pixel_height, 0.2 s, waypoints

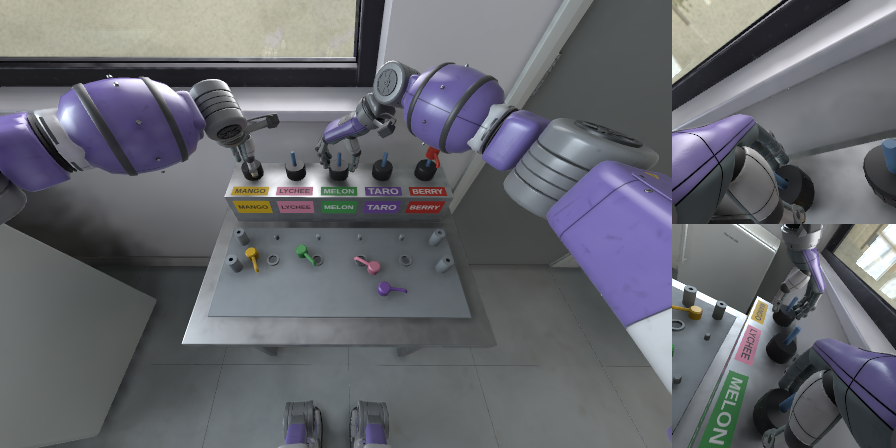R 7 401 462, 0 100 0, -96 0 27, 51, tips 15 14 125, 21 79 125, 4 80 126, -12 80 122. L -214 401 466, 0 100 0, 38 0 -92, 51, tips 15 -14 125, 21 -80 126, 4 -80 125, -13 -80 122. Base. Head 0 55. Camera 545, 0 82 57, 100 0 0

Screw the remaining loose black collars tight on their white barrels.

R338164145500494500501t500500500i500500500m500500500r500500500 L250163145500494500499t500500500i500500500m500500500r500500500 B500500500 E500500
